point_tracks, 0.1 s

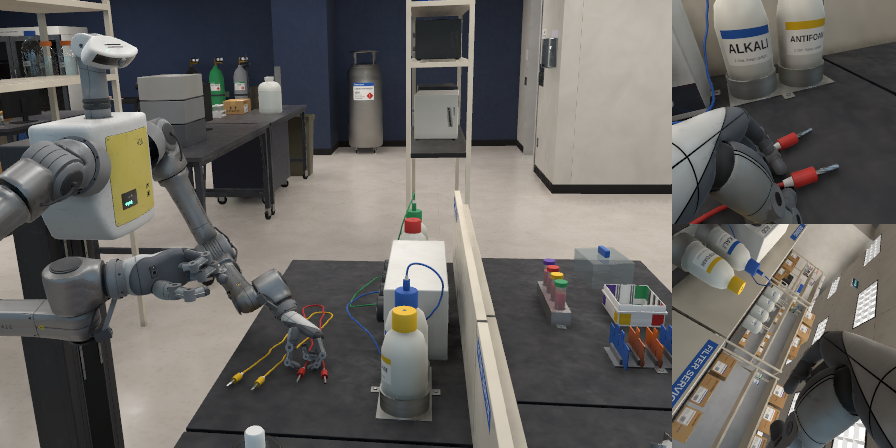R -193 99 1027, 89 12 -44, 46 -34 82, 19, tips 16 26 122, 17 75 123, 7 47 80, -11 44 71. L -81 360 1582, -7 97 -23, -98 -2 20, 7, tips 17 -34 122, 18 -68 123, 6 -47 80, -10 -44 71. Base. Camera 772, -3 -96 -27
0: (158.1, 273.2, 1.080)
1: (207.8, 290.0, 1.011)
2: (222.4, 279.8, 1.043)
3: (0.016, 0.026, 0.122)
4: (0.017, 0.075, 0.123)
5: (0.007, 0.047, 0.080)
6: (-0.011, 0.044, 0.071)
10: (306.2, 319.7, 1.610)
11: (297.0, 368.0, 1.585)
12: (307.8, 368.8, 1.579)
13: (0.017, -0.034, 0.122)
14: (0.018, -0.068, 0.123)
15: (0.006, -0.047, 0.080)
16: (-0.010, -0.044, 0.071)
base: (0.000, 0.000, 0.000)

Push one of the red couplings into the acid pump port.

0: (158.2, 273.0, 1.080)
1: (207.9, 289.7, 1.012)
2: (222.5, 279.6, 1.043)
3: (0.016, 0.027, 0.122)
10: (305.9, 321.7, 1.609)
11: (296.3, 370.1, 1.584)
12: (308.0, 370.9, 1.578)
13: (0.017, -0.032, 0.122)
14: (0.018, -0.070, 0.124)
16: (-0.011, -0.044, 0.072)
